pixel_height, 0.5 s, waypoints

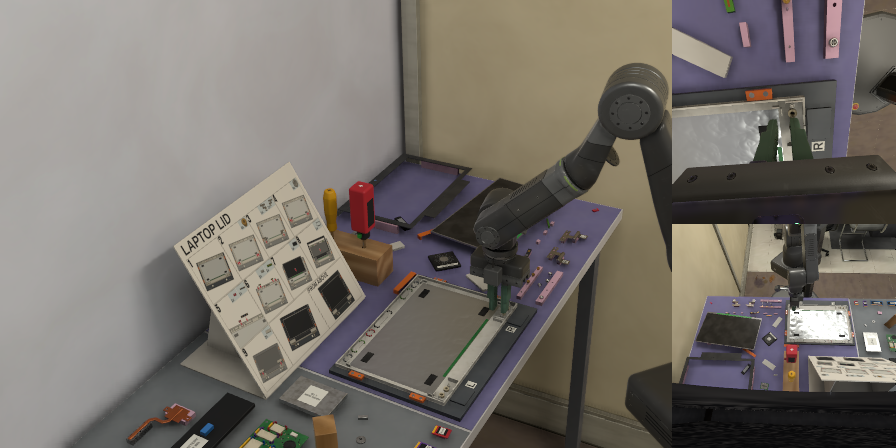R 261 1112 1477, 1 100 -1, 84 -1 -54, 14. Base. Camera 1142, -4 52 86, 100 7 0

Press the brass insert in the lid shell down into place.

R502289059501499500506
